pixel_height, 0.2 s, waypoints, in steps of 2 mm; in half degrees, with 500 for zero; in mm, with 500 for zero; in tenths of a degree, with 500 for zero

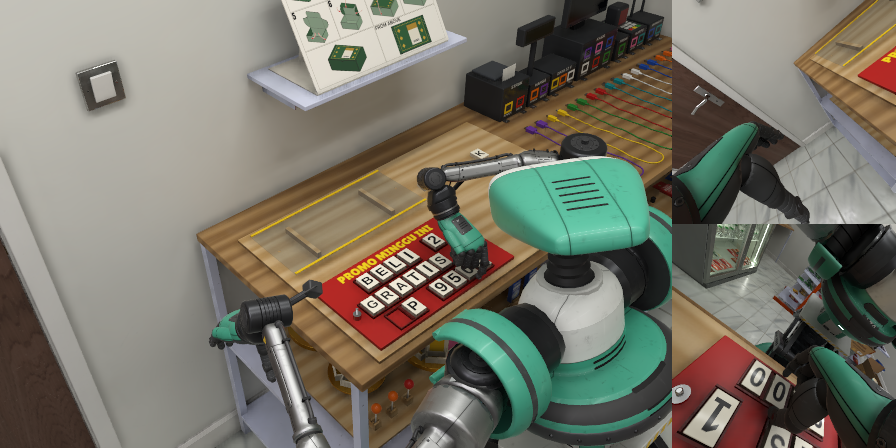R 248 1019 1127, 1 100 0, 65 -1 -76, 31, tips 15 16 124, 14 80 125, 7 44 64, -10 41 57, -22 41 51. L -192 917 797, 0 100 -1, 64 -1 -77, 96, tips 15 12 123, 21 -106 124, 4 -106 125, -13 -107 122, -28 -104 102. Base. Camera 1898, -3 62 79, 100 5 0

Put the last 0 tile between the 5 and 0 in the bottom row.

R466265440500500500502t500497500m500500502r500500501l500500501 L251355491 B500500500
